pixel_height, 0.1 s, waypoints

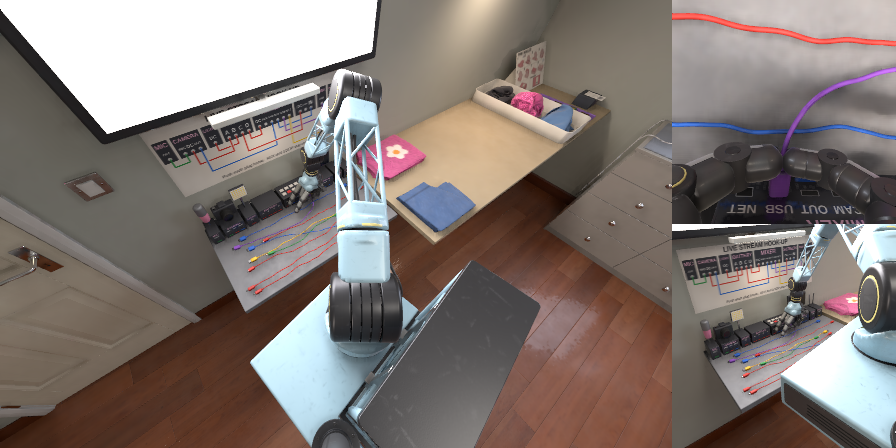R -130 963 862, -10 100 -2, -77 -8 -63, 0, tips 0 -13 158, 30 109 169, 0 9 159, -30 110 169. Base. Camera 994, 0 81 58, 100 0 0

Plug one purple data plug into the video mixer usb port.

R310197031500500499504t500496500i500512491m500505500r500511491 B500500500
